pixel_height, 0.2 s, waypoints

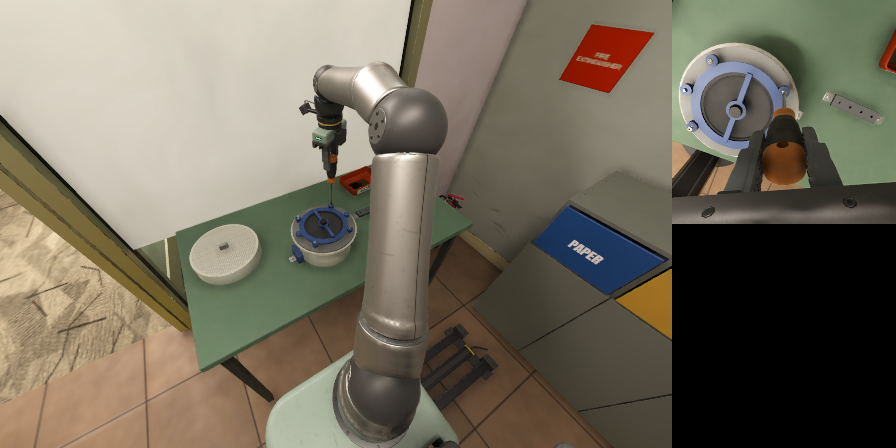R -17 426 656, 0 100 0, 52 0 85, 31. Base. Camera 722, 0 73 68, 100 0 0

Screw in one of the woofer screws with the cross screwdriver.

R329163295500560500491 B500500500
